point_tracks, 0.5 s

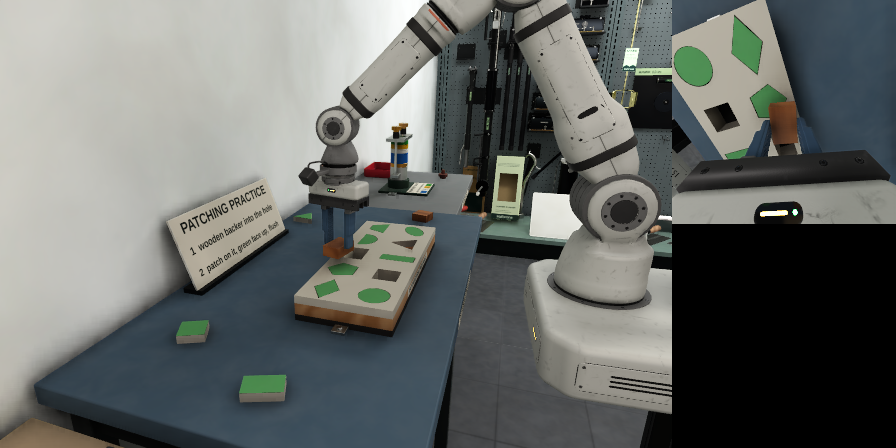R 5 32 927, 1 95 31, -84 -16 52, 36. Base. Camera 420, -1 -95 -32
0: (337.4, 179.9, 0.889)
1: (349.7, 241.5, 0.912)
2: (326.1, 236.4, 0.941)
base: (0.000, 0.000, 0.000)

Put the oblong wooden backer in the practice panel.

0: (356.0, 181.0, 0.940)
1: (367.9, 238.1, 0.970)
2: (344.1, 235.3, 0.987)
